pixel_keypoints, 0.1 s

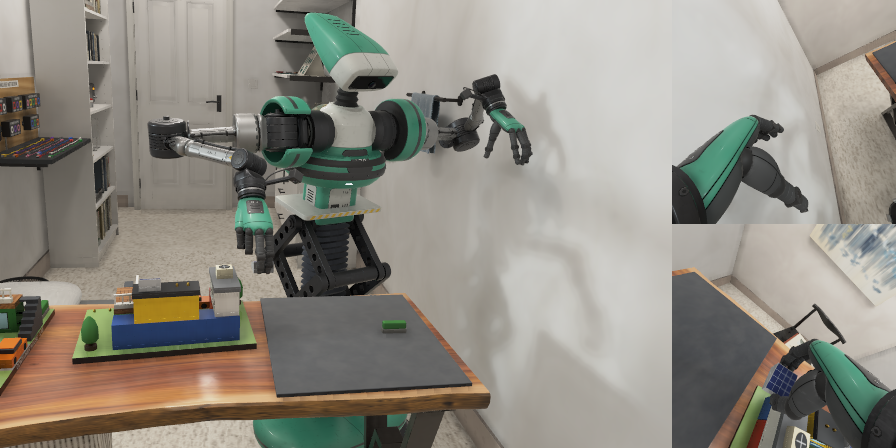R -156 83 1219, -4 97 26, 25 26 -93, 35, tips 15 22 124, 24 72 126, 6 72 125, -10 42 56, -22 42 51. L 474 -190 1645, -5 97 25, -56 -23 80, 96, tips 15 12 123, 21 -106 124, 4 -106 125, -13 -107 122, -28 -104 102. Base. Camera 1336, 5 -97 -25

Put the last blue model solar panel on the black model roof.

R399466485398545480400554491t501515497i499493499m500493498r499500501l500500500 L670336500 B500500500
